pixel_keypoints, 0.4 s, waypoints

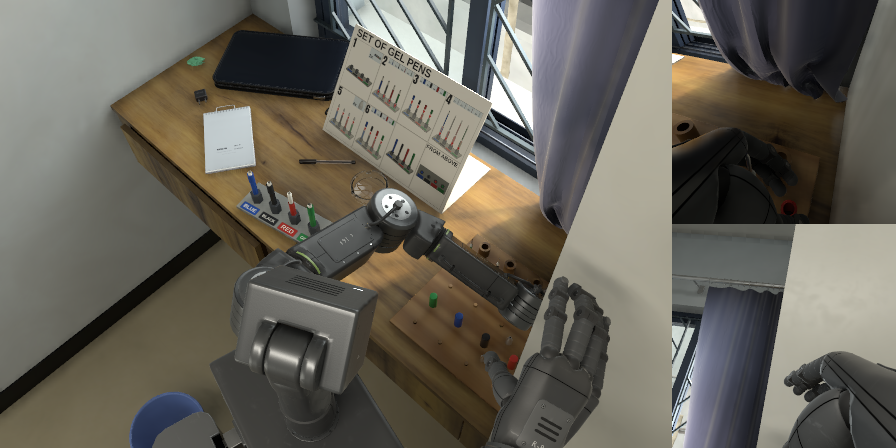R 168 90 563, 13 -50 85, 51 -70 -49, 81, tips 13 -10 103, 18 89 104, 3 90 105, -11 90 102, -24 88 86. L 469 196 1315, 61 65 46, -13 65 -75, 23, tips 13 -21 105, 20 -57 106, 5 -57 105, -8 -34 55, -18 -33 50. Base. Camera 2165, -8 -57 -82

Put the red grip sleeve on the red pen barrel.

R710811500t500500500 L695599520723664517720638520t500500500i500500500m500501500r500500499l500500500 B500500500
